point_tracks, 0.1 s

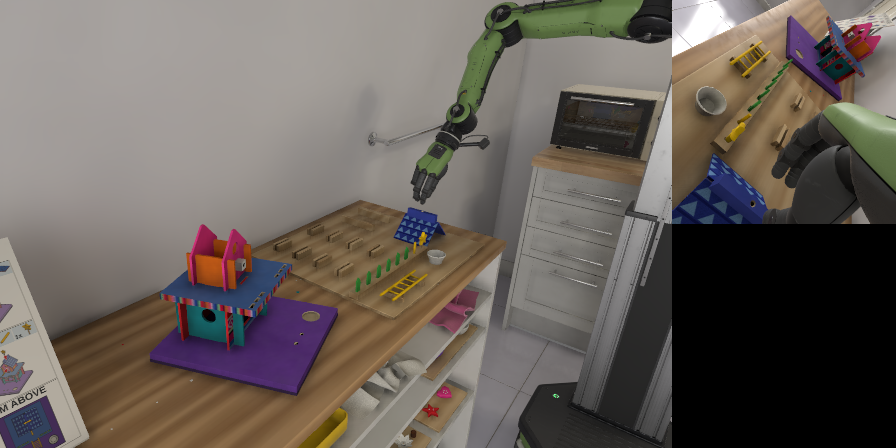R 235 -74 1289, -21 82 53, -61 31 -73, 28, tips 14 26 124, 23 69 126, 7 68 126, -10 40 66. Base. Camera 1439, 3 -92 -39
0: (438.6, 154.0, 1.225)
1: (428.1, 192.4, 1.306)
2: (419.6, 197.3, 1.271)
3: (0.014, 0.026, 0.124)
4: (0.023, 0.069, 0.126)
5: (0.007, 0.068, 0.126)
6: (-0.010, 0.040, 0.066)
base: (0.000, 0.000, 0.000)

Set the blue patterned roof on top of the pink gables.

0: (438.3, 154.9, 1.226)
1: (427.9, 193.1, 1.307)
2: (419.3, 198.1, 1.272)
3: (0.015, 0.025, 0.124)
4: (0.023, 0.068, 0.126)
